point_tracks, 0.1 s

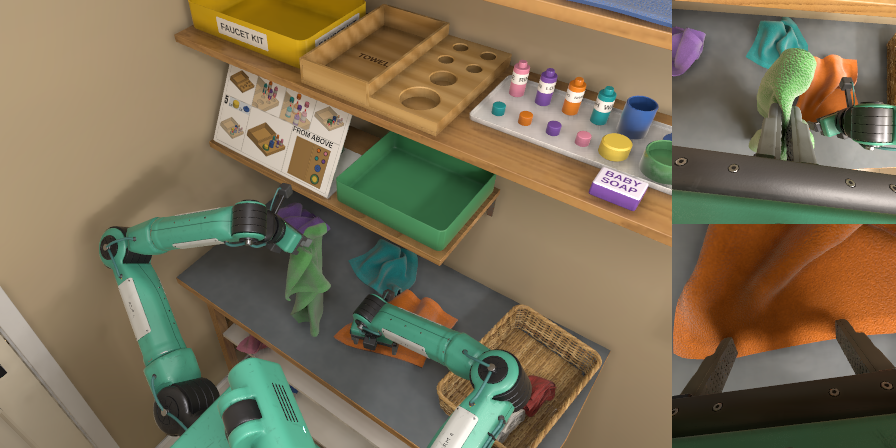R 108 332 1545, 10 55 83, 94 21 -25, 98. L -75 39 1343, 50 21 84, 68 50 -53, 6. Base. Camera 1362, -4 -70 -71
0: (372.4, 326.4, 1.445)
1: (353.8, 338.2, 1.560)
2: (395.3, 349.6, 1.530)
10: (273.6, 229.1, 1.243)
11: (307.0, 242.2, 1.336)
12: (299.8, 236.4, 1.350)
base: (0.000, 0.000, 0.000)

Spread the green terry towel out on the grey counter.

0: (373.0, 326.8, 1.444)
1: (354.4, 338.5, 1.559)
2: (395.9, 350.0, 1.529)
10: (273.6, 229.1, 1.243)
11: (307.0, 242.1, 1.336)
12: (300.0, 236.5, 1.350)
